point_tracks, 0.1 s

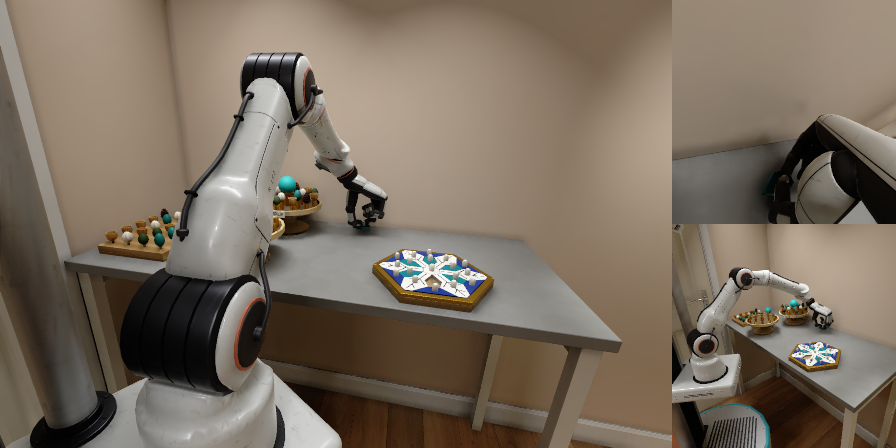R 94 8 1056, 0 94 33, 87 -17 47, 0, tips 24 50 155, 26 82 157, 9 62 100, -14 58 89, -31 56 80. Base. Camera 361, 3 -95 -32
0: (363.9, 190.7, 1.016)
1: (360.4, 225.8, 1.051)
2: (365.3, 224.8, 1.061)
3: (0.024, 0.050, 0.155)
4: (0.026, 0.082, 0.157)
5: (0.009, 0.062, 0.100)
6: (-0.014, 0.058, 0.089)
7: (-0.031, 0.056, 0.080)
base: (0.000, 0.000, 0.000)

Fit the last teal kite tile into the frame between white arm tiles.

0: (366.4, 183.8, 0.993)
1: (362.6, 219.9, 1.028)
2: (367.9, 219.1, 1.036)
3: (0.024, 0.051, 0.154)
4: (0.026, 0.081, 0.156)
6: (-0.015, 0.058, 0.089)
7: (-0.030, 0.056, 0.081)
